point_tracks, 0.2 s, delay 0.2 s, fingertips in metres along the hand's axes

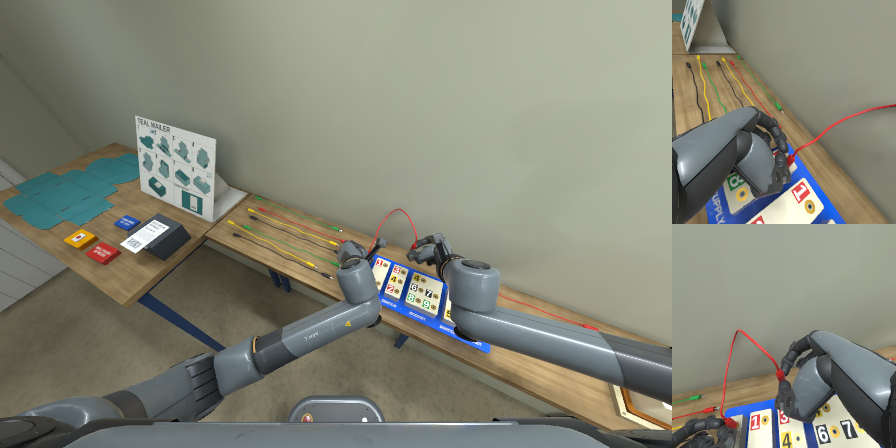R 208 72 608, -54 11 83, 75 -38 54, 0, tips 17 35 108, 25 55 109, 6 45 63, -14 43 56. L 89 90 677, 59 17 79, 70 40 -60, 0, tips 16 -39 105, 25 -54 107, 6 -43 70, -13 -40 61. Base. Head 0 48. Camera 625, 0 -67 -74
0: (455.2, 248.4, 0.509)
1: (409.3, 251.0, 0.603)
2: (413.5, 247.7, 0.614)
3 thumb: (0.017, 0.035, 0.108)
4 index: (0.025, 0.055, 0.109)
5 middle: (0.006, 0.045, 0.063)
6 ring: (-0.014, 0.043, 0.056)
10: (342.3, 250.0, 0.582)
11: (367.1, 254.4, 0.671)
12: (361.9, 251.3, 0.683)
13 thumb: (0.016, -0.039, 0.105)
14 index: (0.025, -0.054, 0.107)
15 middle: (0.006, -0.043, 0.070)
16 ring: (-0.013, -0.040, 0.061)
base: (0.000, 0.000, 0.000)
head: (-0.001, 0.836)

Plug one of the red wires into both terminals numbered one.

0: (455.3, 248.5, 0.509)
1: (409.4, 251.0, 0.603)
2: (413.5, 247.8, 0.614)
3 thumb: (0.020, 0.048, 0.101)
4 index: (0.024, 0.044, 0.102)
6 ring: (-0.013, 0.043, 0.056)
10: (343.2, 245.6, 0.568)
11: (369.9, 251.6, 0.654)
12: (361.7, 246.6, 0.672)
13 thumb: (0.018, -0.026, 0.109)
14 index: (0.025, -0.064, 0.109)
15 middle: (0.006, -0.044, 0.075)
16 ring: (-0.013, -0.040, 0.066)
